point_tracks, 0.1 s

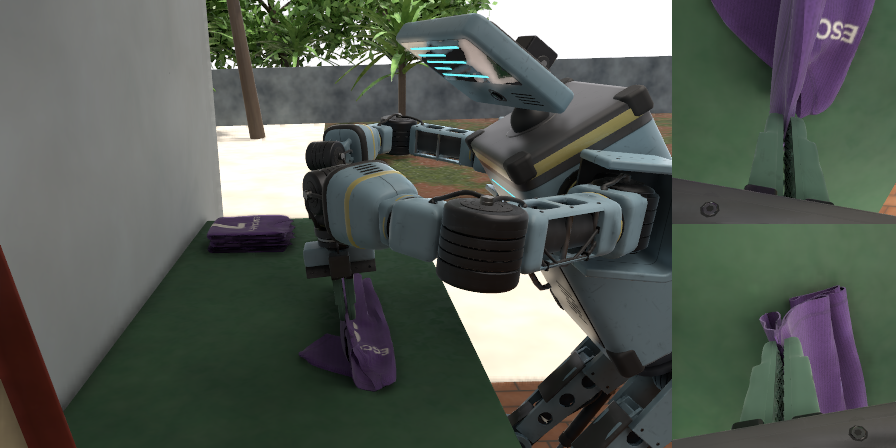R 2 47 1419, 12 95 28, 99 -12 -3, 3. L 18 145 999, 12 95 27, 99 -12 -5, 4. Base. Camera 539, -3 -96 -27
0: (329.6, 193.4, 1.386)
1: (331.0, 243.4, 1.419)
2: (340.9, 242.3, 1.419)
10: (337.1, 241.8, 0.967)
11: (353.2, 309.7, 0.999)
12: (339.0, 311.3, 1.000)
base: (0.000, 0.000, 0.000)

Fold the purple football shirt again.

0: (324.3, 197.7, 1.389)
1: (327.8, 247.4, 1.422)
2: (336.2, 246.2, 1.421)
10: (328.7, 248.0, 0.971)
11: (345.3, 315.4, 1.003)
12: (333.3, 317.0, 1.004)
